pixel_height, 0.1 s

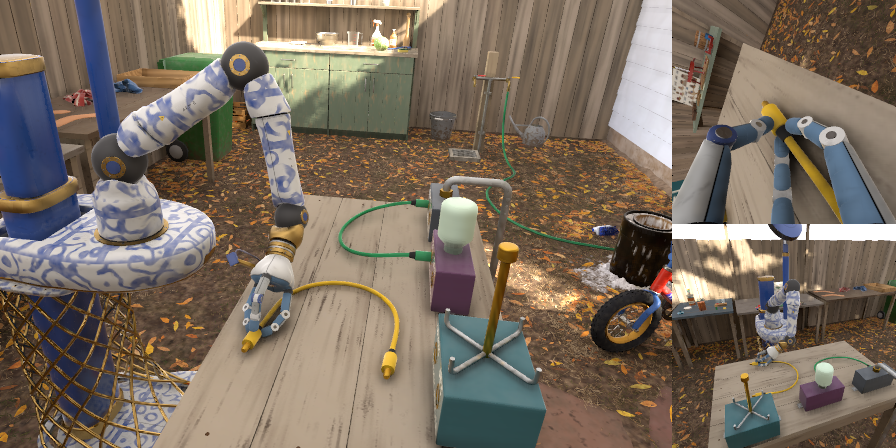R -133 591 751, -20 58 -79, 15 82 56, 16, tips 0 -22 148, 12 4 147, -13 4 147. Base. Camera 607, 1 44 90, 100 -3 0

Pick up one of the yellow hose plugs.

R257326019500497500484t500511495i479496489m520496490 B500500500
